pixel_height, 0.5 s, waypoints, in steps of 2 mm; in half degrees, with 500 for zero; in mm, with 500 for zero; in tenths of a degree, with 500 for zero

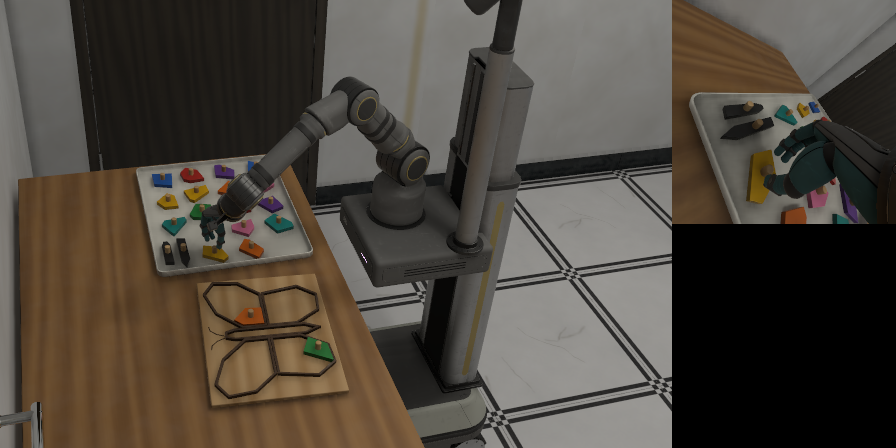R -199 1204 1576, 0 100 0, -62 0 78, 26, tips 13 20 105, 20 58 106, 6 59 106. Base. Camera 2053, 4 59 81, 100 -6 0

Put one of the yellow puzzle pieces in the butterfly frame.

R214246415500500500485t500508500i500490500m499491500 B500500500
